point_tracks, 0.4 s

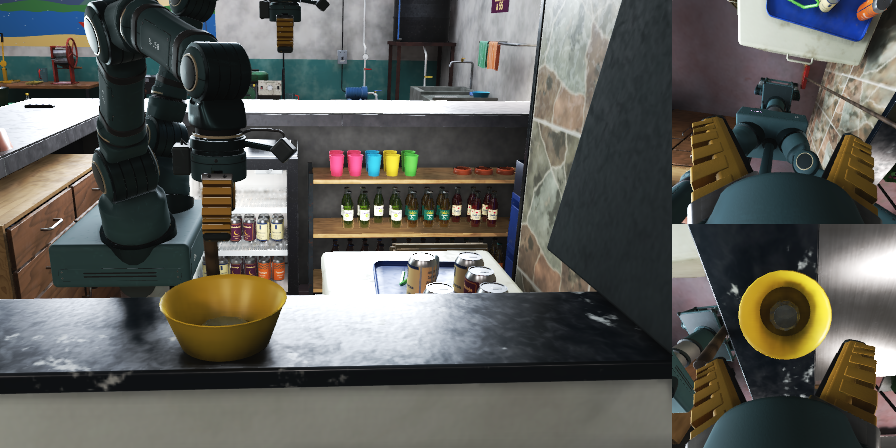R -152 0 807, -3 95 31, 11 31 -94, 87. L -114 -389 1379, -1 95 30, 6 30 -95, 87. Camera 1469, 1 -95 -30
0: (217.1, 132.7, 0.769)
1: (222.0, 211.2, 0.857)
2: (216.8, 236.8, 0.756)
10: (283.9, -6.4, 1.343)
11: (284.2, 51.2, 1.329)
12: (285.0, 49.6, 1.430)

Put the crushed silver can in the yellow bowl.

0: (216.8, 123.9, 0.766)
1: (221.7, 203.6, 0.854)
2: (216.3, 228.5, 0.753)
10: (283.9, -6.4, 1.343)
11: (284.2, 51.2, 1.328)
12: (285.0, 49.5, 1.430)
